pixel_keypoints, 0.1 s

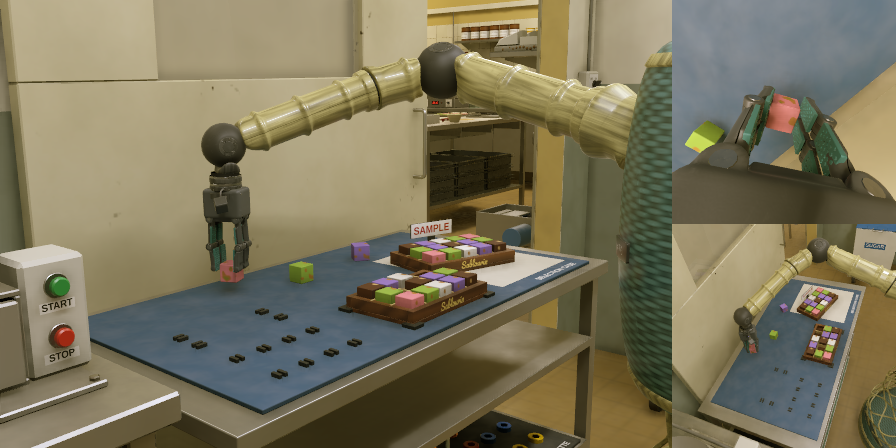R -213 73 1476, 2 98 19, -96 -4 29, 36. Camera 427, -2 -98 -19

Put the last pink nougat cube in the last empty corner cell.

R408441494420532493400527498
